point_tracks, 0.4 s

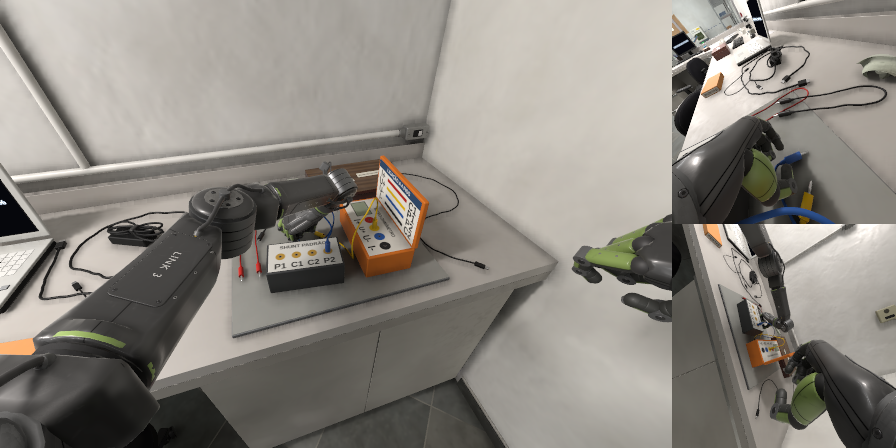R 306 74 304, 4 37 93, -79 -55 26, 14, tips 17 27 106, 17 68 108, 6 44 74, -10 40 66, -21 39 60. L -108 28 769, -6 60 80, 98 -11 16, 12, tips 17 -28 107, 18 -66 107, 6 -43 74, -10 -40 66, -21 -39 59. Base. Camera 1439, 0 -78 -63
0: (751.8, 263.0, 0.193)
1: (619.2, 296.7, 0.300)
2: (588.1, 278.5, 0.308)
3: (0.017, 0.027, 0.106)
4: (0.017, 0.068, 0.108)
5: (0.006, 0.044, 0.074)
6: (-0.010, 0.040, 0.066)
7: (-0.021, 0.039, 0.060)
10: (295.3, 205.5, 0.674)
11: (303.1, 232.0, 0.772)
12: (292.1, 233.3, 0.767)
13: (0.017, -0.028, 0.107)
14: (0.018, -0.066, 0.107)
15: (0.006, -0.043, 0.074)
16: (-0.010, -0.040, 0.066)
17: (-0.021, -0.039, 0.059)
base: (0.000, 0.000, 0.000)

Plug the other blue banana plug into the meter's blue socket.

0: (751.8, 263.0, 0.193)
1: (619.4, 296.7, 0.300)
2: (588.1, 278.4, 0.308)
3: (0.017, 0.026, 0.107)
4: (0.017, 0.067, 0.107)
5: (0.006, 0.044, 0.073)
6: (-0.010, 0.040, 0.065)
10: (296.3, 206.4, 0.684)
11: (303.8, 232.4, 0.782)
12: (293.0, 233.6, 0.777)
16: (-0.010, -0.040, 0.067)
17: (-0.021, -0.039, 0.058)
